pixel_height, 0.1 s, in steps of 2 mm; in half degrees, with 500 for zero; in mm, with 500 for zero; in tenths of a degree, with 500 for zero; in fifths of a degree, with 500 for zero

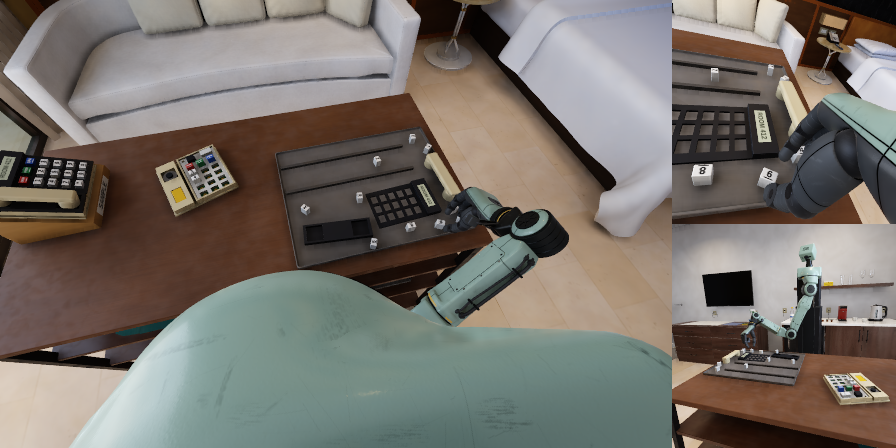R 307 667 394, -32 94 12, 24 -4 97, 19, tips 20 30 149, 20 83 150, 8 52 89, -13 48 80. Base. Head -20 60. Camera 1526, 0 87 49, 100 0 0

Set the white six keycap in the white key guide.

R448218428500501500499t500502500i500497500m500500500r500500500
